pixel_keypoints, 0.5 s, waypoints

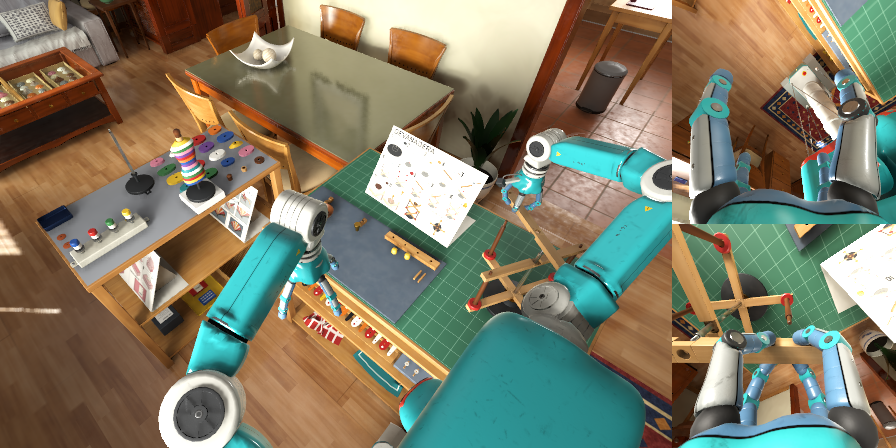R 526 -58 1091, 3 65 76, 53 -65 54, 30, tips 0 -21 122, 22 0 122, 0 22 122, -23 0 122. L -51 128 742, 2 66 75, 68 -57 47, 126, tips 0 73 123, 73 0 123, 0 -73 123, -73 0 123. Base. Camera 1133, -2 -65 -76

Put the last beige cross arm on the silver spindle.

R696423496678475500682464493t500519490i471502483m500470483r529502483 L469541492499561494447633494r500500500 B467500501
